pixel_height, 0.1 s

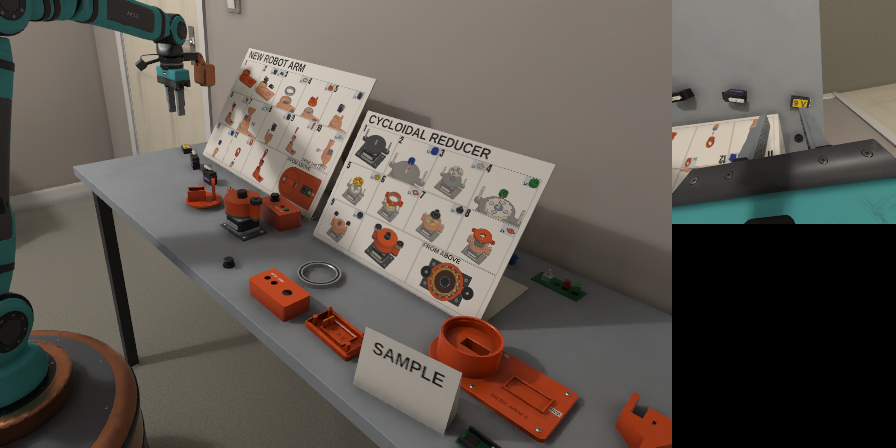R -459 361 1416, 1 100 0, -71 1 70, 42. Camera 508, 2 45 89, 100 -5 0

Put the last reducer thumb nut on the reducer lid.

R184111128497461503500
